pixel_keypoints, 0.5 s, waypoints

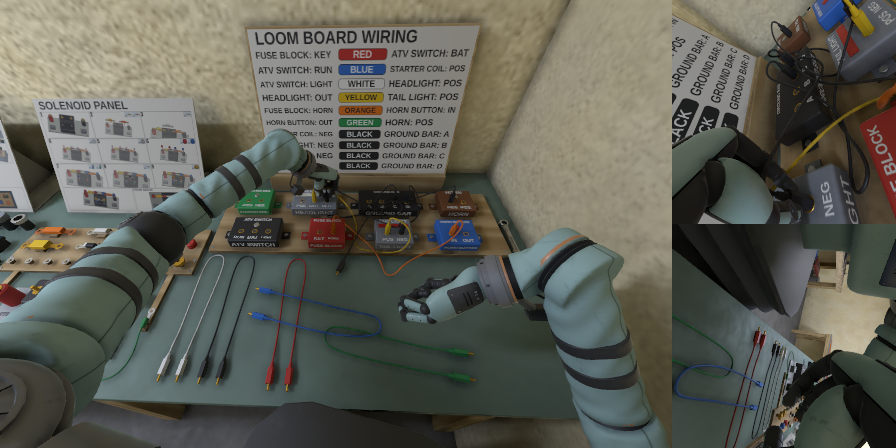R 120 112 432, -41 4 91, -81 45 -38, 12, tips 14 22 90, 14 57 91, 5 36 62. L -24 -77 721, -1 59 81, -90 35 -27, 0, tips 7 -31 104, 14 -47 104, 6 -38 52. Base. Head 14 43. Camera 545, -2 -67 -74

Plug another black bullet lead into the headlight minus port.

R637629506580593504566609504t500500500i500500500m500500499 L489401499487456499493452499t509470485i506526485m500500500 B500500500
